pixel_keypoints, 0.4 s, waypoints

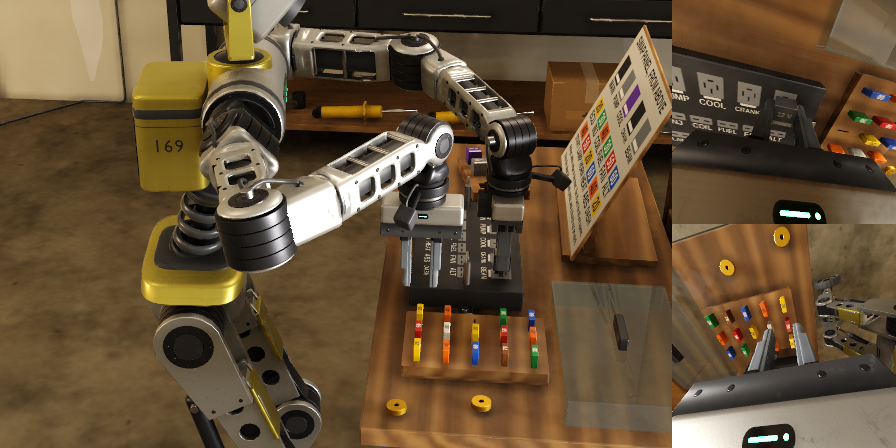R 118 74 1530, 1 89 45, -99 -4 10, 26. L 267 54 1746, 0 89 46, -10 45 -89, 27. Base. Camera 913, 0 -89 -46

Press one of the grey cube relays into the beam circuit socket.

L668456502663561509664551496 B500500500
